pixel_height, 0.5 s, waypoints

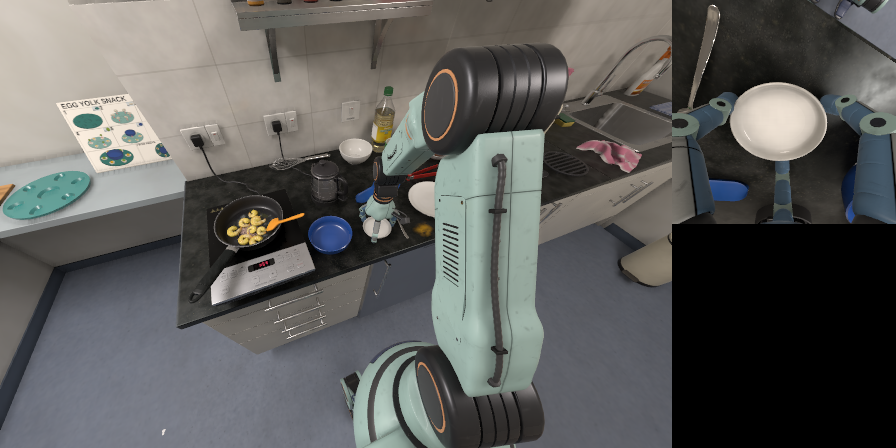R 140 627 481, 0 100 1, -96 0 -28, 93, tips 0 -60 147, 45 24 147, -46 24 146. Base. Head -20 52. Camera 646, 0 78 62, 100 0 0

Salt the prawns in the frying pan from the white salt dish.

R375227018500500500522t500495500i511508500m489508500 B500500500
